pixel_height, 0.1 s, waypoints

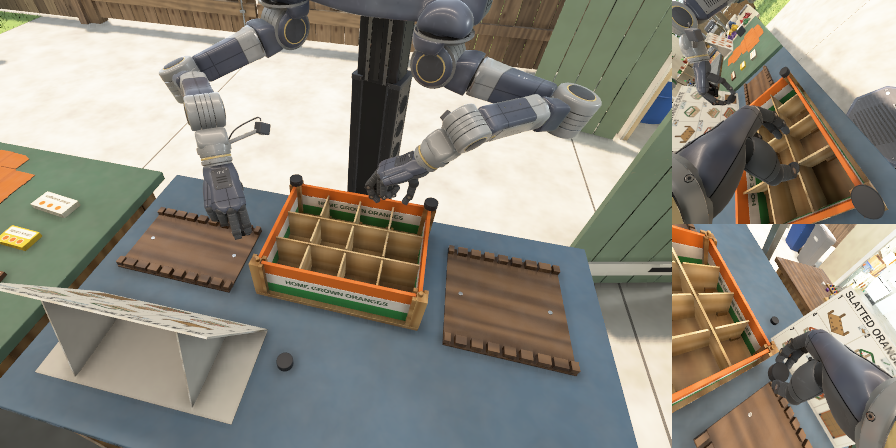R -196 578 539, 0 100 0, 31 0 -95, 25, tips 14 26 124, 25 66 125, 5 65 125, -10 43 56, -22 42 51. L 134 572 623, 0 100 0, 97 0 -25, 47, tips 15 -16 124, 24 -78 125, 6 -78 125, -10 -40 66, -21 -39 59. Base. Camera 749, 1 73 69, 100 -1 0

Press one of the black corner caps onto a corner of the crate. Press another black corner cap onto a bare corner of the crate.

R249238169499501500486t505537484i496480493m500482492r500499500l500500500 L390196176501500501501t500501500i500500500m500500500r500500500l500500500 B500500500
